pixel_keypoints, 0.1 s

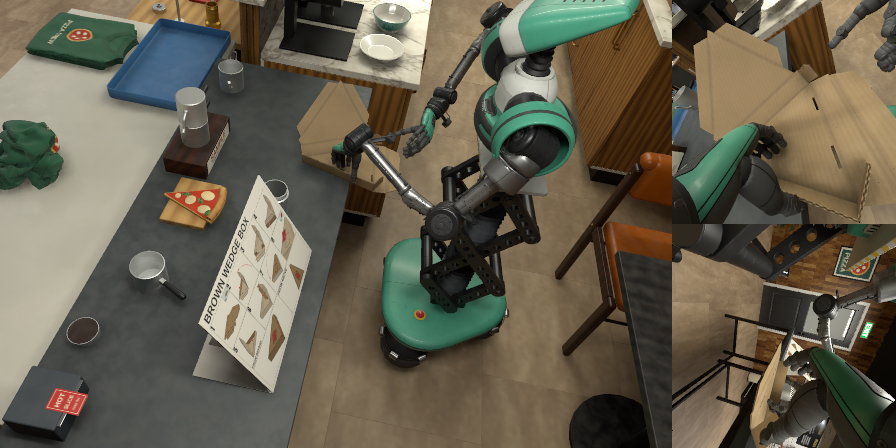R 222 -266 1776, -89 42 16, 23 73 -65, 95, tips 15 -8 124, 21 101 125, 3 103 125, -13 102 122, -28 100 105. L 43 -167 1693, -6 74 67, 23 66 -72, 71, tips 14 -2 124, 22 -90 125, 4 -87 125, -12 -85 122, -28 -87 109. Base. Camera 2096, 10 -63 -77

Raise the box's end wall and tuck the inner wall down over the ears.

R597359522557365517572403518t500496499i500505499m500504500r500504500l499505498 L515377508515437507509416504t500496500i498500500m500500501r500500500l500500500 B500500500
